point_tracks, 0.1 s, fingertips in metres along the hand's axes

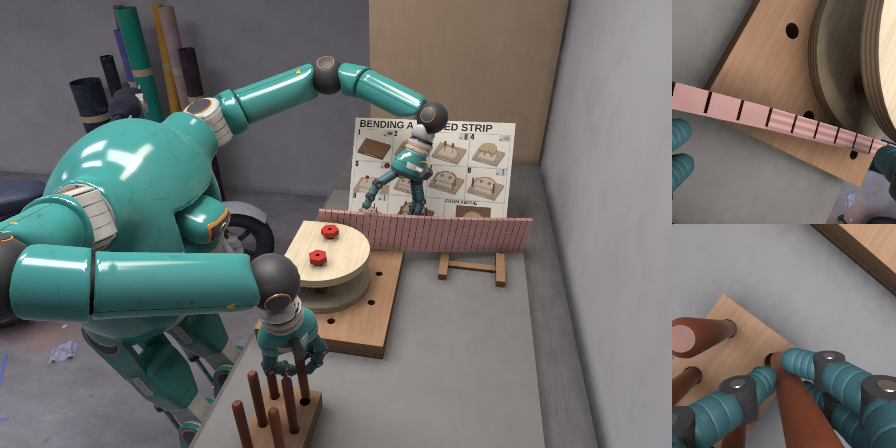R -61 229 776, 8 67 74, 89 -39 25, 5, tips 0 -12 145, 12 7 146, -12 13 147. L 131 -33 1147, -38 90 22, -87 -27 -42, 110, tips 0 64 146, 12 -63 147, -12 -63 147. Base. Camera 739, -6 -84 -53
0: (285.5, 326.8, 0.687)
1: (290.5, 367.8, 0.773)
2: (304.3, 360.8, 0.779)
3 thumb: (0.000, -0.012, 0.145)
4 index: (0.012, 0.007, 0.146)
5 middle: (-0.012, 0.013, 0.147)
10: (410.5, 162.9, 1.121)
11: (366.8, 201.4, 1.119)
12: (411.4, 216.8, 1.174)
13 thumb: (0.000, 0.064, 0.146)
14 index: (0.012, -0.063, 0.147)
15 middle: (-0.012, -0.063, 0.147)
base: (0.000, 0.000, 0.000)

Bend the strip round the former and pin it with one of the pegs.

0: (285.5, 326.5, 0.687)
1: (291.9, 366.8, 0.773)
2: (303.1, 361.1, 0.778)
3 thumb: (0.000, -0.007, 0.143)
5 middle: (-0.012, 0.003, 0.143)
10: (412.4, 163.0, 1.116)
11: (371.4, 203.8, 1.102)
12: (412.4, 216.4, 1.173)
13 thumb: (0.000, 0.064, 0.145)
